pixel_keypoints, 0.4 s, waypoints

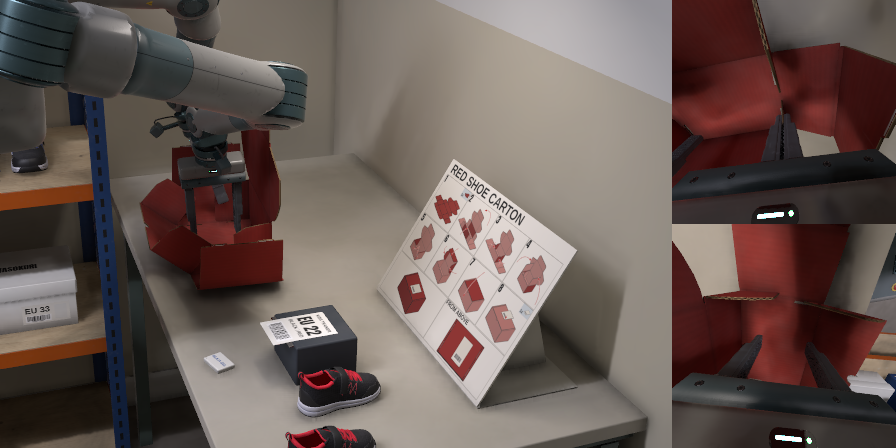R -252 9 1963, -1 83 55, -96 14 -23, 80. L -259 -62 2123, 25 85 47, -24 -41 88, 2. Base. Camera 898, 3 -91 -42

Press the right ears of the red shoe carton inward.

R331400451376464448329491454 L369392501384459502386466499 B500500500
